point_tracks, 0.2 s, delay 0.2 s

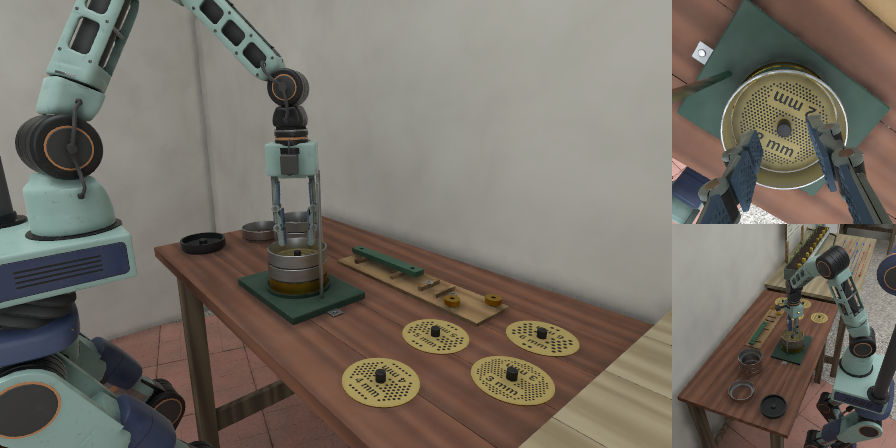R -79 20 842, 2 96 28, 100 -1 -5, 45. Base. Camera 373, -2 -96 -27
0: (292.5, 173.8, 0.809)
1: (279.8, 233.1, 0.843)
2: (311.6, 232.7, 0.840)
base: (0.000, 0.000, 0.000)

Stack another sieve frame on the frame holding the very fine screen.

0: (289.9, 123.7, 0.782)
1: (276.7, 187.0, 0.817)
2: (309.5, 186.5, 0.814)
